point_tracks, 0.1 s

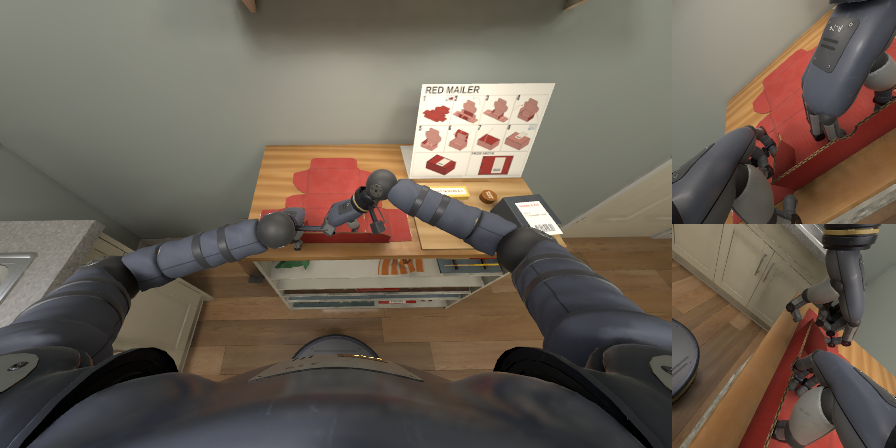R 21 32 689, 9 54 84, -100 6 7, 41, tips 15 19 125, 21 73 125, 4 77 125, -12 76 122, -27 78 109. L -104 31 663, 0 55 84, 0 84 -55, 32, tips 16 -15 108, 15 -80 109, 6 -44 74, -10 -40 66, -22 -39 60. Base. Head 0 57. Camera 1495, 0 -54 -84
0: (338.9, 210.6, 0.589)
1: (351.9, 232.7, 0.687)
2: (331.9, 234.0, 0.691)
3: (0.015, 0.019, 0.125)
4: (0.021, 0.073, 0.125)
5: (0.004, 0.077, 0.125)
6: (-0.012, 0.076, 0.122)
7: (-0.027, 0.078, 0.109)
10: (293.8, 209.3, 0.563)
11: (299.3, 241.2, 0.649)
12: (300.7, 226.1, 0.677)
13: (0.016, -0.015, 0.108)
14: (0.015, -0.080, 0.109)
15: (0.006, -0.044, 0.074)
16: (-0.010, -0.040, 0.066)
17: (-0.022, -0.039, 0.060)
base: (0.000, 0.000, 0.000)
head: (-0.002, 0.998)

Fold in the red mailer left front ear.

0: (338.4, 213.5, 0.601)
1: (353.8, 234.7, 0.698)
2: (331.5, 236.4, 0.704)
3: (0.015, 0.018, 0.124)
4: (0.021, 0.091, 0.126)
5: (0.004, 0.078, 0.127)
6: (-0.012, 0.075, 0.122)
10: (295.7, 208.9, 0.565)
11: (300.9, 241.0, 0.651)
12: (302.3, 225.8, 0.679)
14: (0.016, -0.080, 0.109)
17: (-0.021, -0.039, 0.060)
